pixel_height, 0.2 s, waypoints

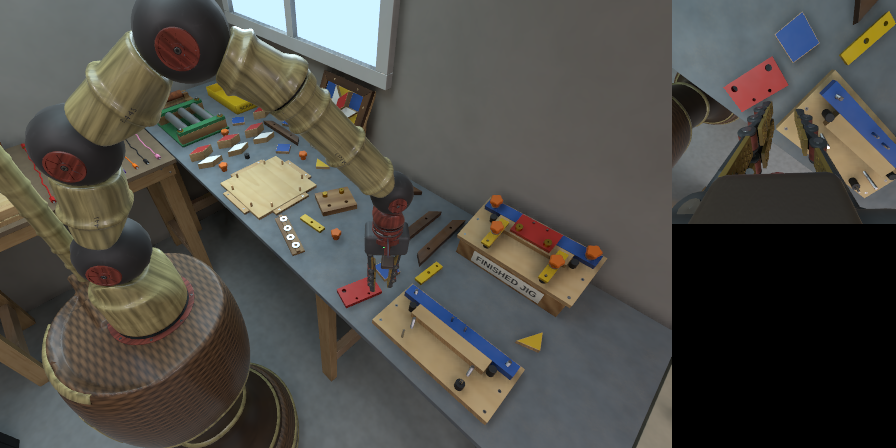R 105 716 512, 1 100 -1, 100 -1 -4, 30. Base. Camera 820, -1 71 70, 100 1 0

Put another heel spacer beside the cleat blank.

R367264105501500500500 B500500500
